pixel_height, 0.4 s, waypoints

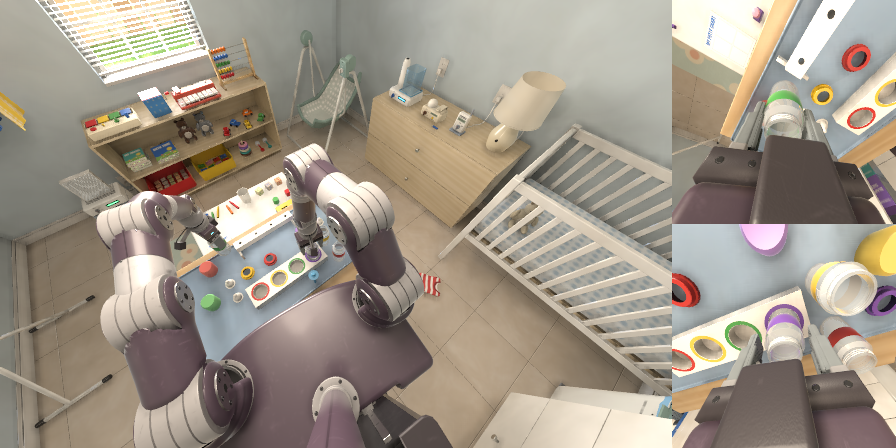R -100 828 399, 0 100 -1, 88 0 47, 66. L -459 763 393, -1 100 1, 86 1 -52, 52. Base. Camera 936, 0 85 53, 100 0 0

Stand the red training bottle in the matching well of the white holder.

R314240166500499500503 L234241197500499500498 B500500500
